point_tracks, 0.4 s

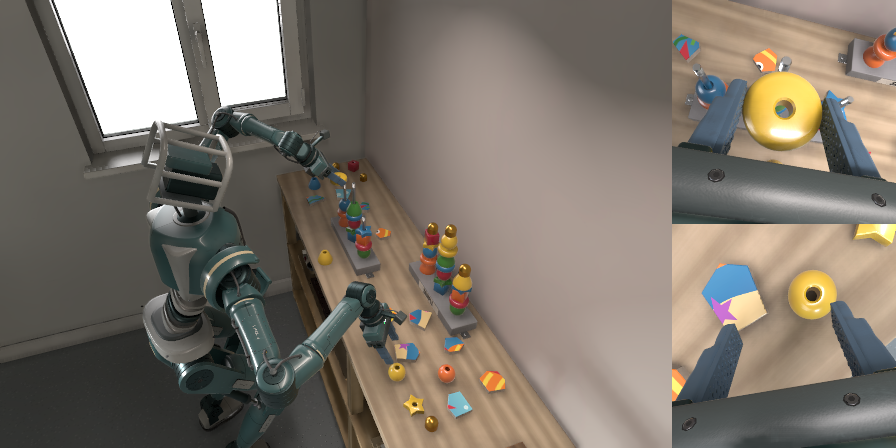R 151 338 1293, 42 77 48, -27 61 -74, 70. L 8 -153 1542, 68 42 60, 30 59 -75, 57. Base. Camera 1166, -3 -78 -63
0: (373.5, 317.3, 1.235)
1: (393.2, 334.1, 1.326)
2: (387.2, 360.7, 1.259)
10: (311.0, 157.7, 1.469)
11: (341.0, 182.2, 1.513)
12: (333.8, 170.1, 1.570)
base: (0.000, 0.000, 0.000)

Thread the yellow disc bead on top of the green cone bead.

0: (394.8, 348.2, 1.170)
1: (413.1, 365.5, 1.259)
2: (404.5, 394.3, 1.195)
10: (311.0, 157.7, 1.470)
11: (340.5, 181.4, 1.517)
12: (334.2, 170.8, 1.567)
